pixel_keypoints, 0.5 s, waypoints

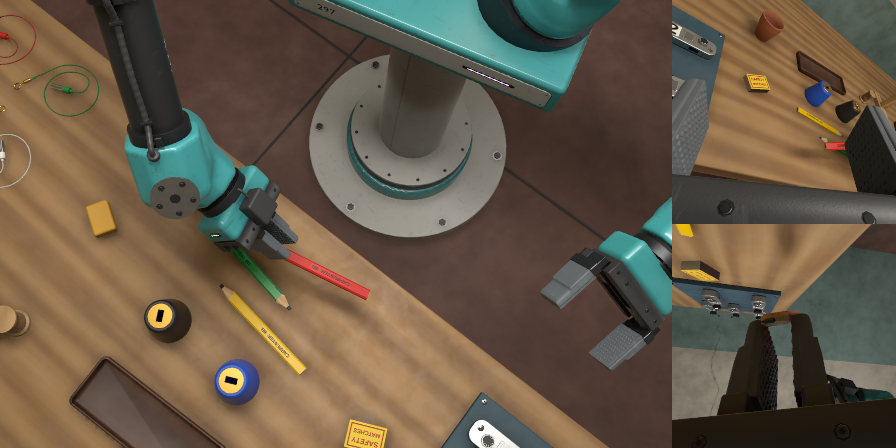R -75 26 875, 60 59 55, 38 -81 45, 14. L 276 113 750, -74 67 1, -64 -70 -31, 94. Camera 1755, 0 -26 -96

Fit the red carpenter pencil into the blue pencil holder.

R362491396419584429417564428
